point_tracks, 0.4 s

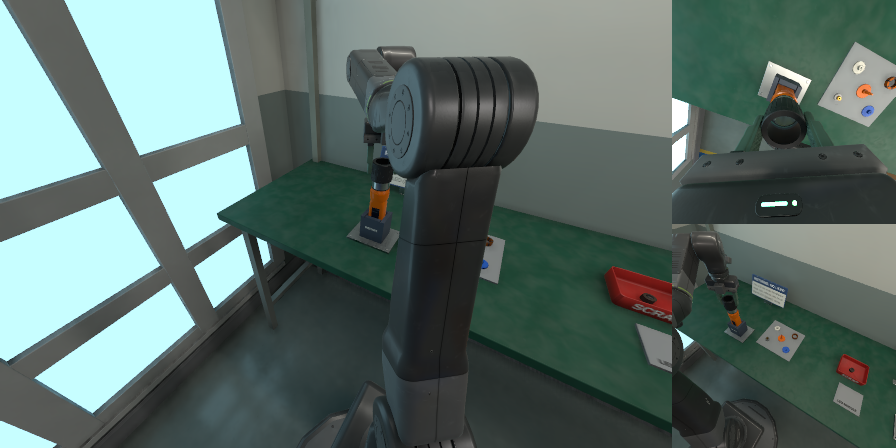R 121 -144 661, 0 80 60, 100 4 -5, 56. Base. Camera 512, 0 -80 -60
0: (387.5, 119.3, 0.588)
1: (367.0, 167.0, 0.663)
2: (396.4, 167.9, 0.659)
base: (0.000, 0.000, 0.000)

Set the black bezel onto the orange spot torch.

0: (386.3, 129.5, 0.603)
1: (368.5, 175.2, 0.677)
2: (393.0, 176.0, 0.673)
